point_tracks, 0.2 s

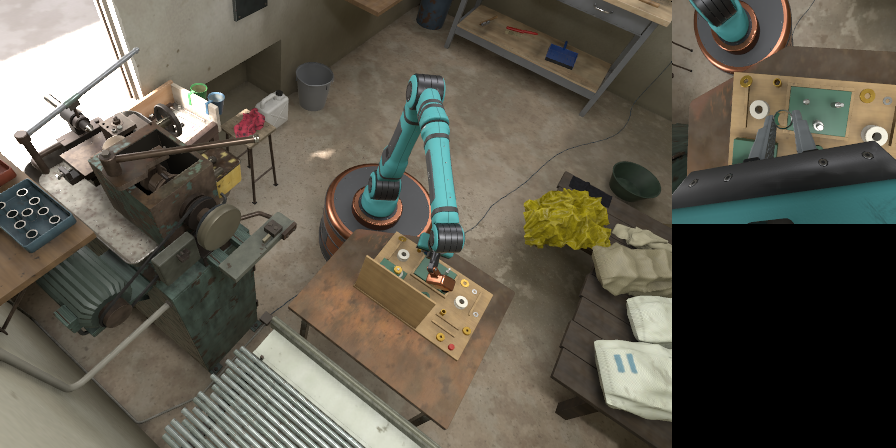R 318 91 1372, -1 23 97, 94 33 -7, 24. Base. Camera 2077, 13 -56 -82
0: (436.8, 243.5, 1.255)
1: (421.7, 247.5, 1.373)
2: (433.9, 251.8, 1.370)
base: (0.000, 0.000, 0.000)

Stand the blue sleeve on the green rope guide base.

0: (445.5, 263.8, 1.253)
1: (433.7, 263.9, 1.373)
2: (439.4, 265.8, 1.371)
